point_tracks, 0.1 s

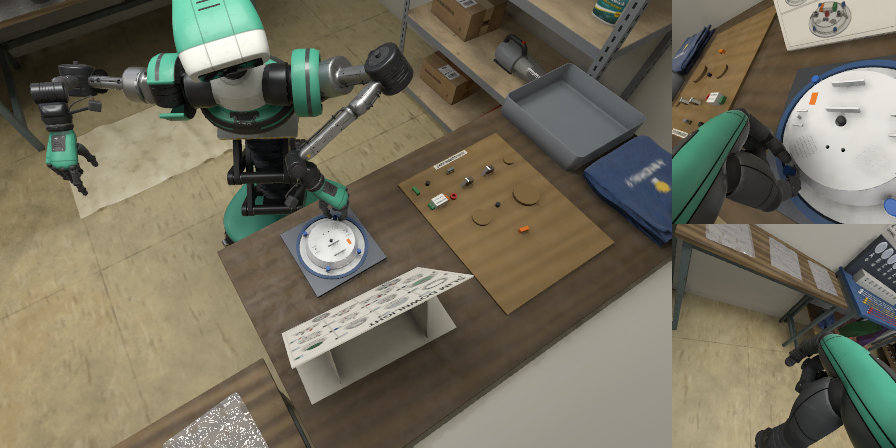R -664 -126 1085, 3 50 87, 2 87 -50, 55, tips 15 -1 125, 15 94 125, 6 43 74, -10 40 66, -22 39 60. L -3 -22 1195, 3 51 86, -96 -22 16, 8, tips 15 -30 125, 15 -63 125, 6 -44 66, -10 -42 58, -22 -41 53. Base. Camera 1870, -3 -50 -87
0: (60.5, 146.3, 0.981)
1: (92.1, 165.0, 1.104)
2: (84.0, 187.4, 1.066)
3: (0.015, -0.001, 0.125)
4: (0.015, 0.094, 0.125)
5: (0.006, 0.043, 0.074)
6: (-0.010, 0.040, 0.066)
7: (-0.022, 0.039, 0.060)
10: (332.7, 192.6, 1.092)
11: (329.5, 214.7, 1.198)
12: (338.6, 216.7, 1.193)
13: (0.015, -0.030, 0.125)
14: (0.015, -0.063, 0.125)
15: (0.006, -0.044, 0.066)
16: (-0.010, -0.042, 0.058)
17: (-0.022, -0.041, 0.053)
base: (0.000, 0.000, 0.000)

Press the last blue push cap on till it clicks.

0: (60.5, 146.3, 0.981)
1: (92.1, 165.0, 1.104)
2: (84.1, 187.4, 1.066)
4: (0.015, 0.094, 0.126)
5: (0.006, 0.043, 0.075)
6: (-0.010, 0.040, 0.067)
7: (-0.021, 0.039, 0.060)
10: (332.7, 192.4, 1.092)
11: (329.0, 214.4, 1.198)
12: (339.2, 216.8, 1.193)
13: (0.015, -0.027, 0.124)
14: (0.015, -0.066, 0.125)
15: (0.006, -0.044, 0.069)
16: (-0.010, -0.042, 0.061)
17: (-0.021, -0.040, 0.057)
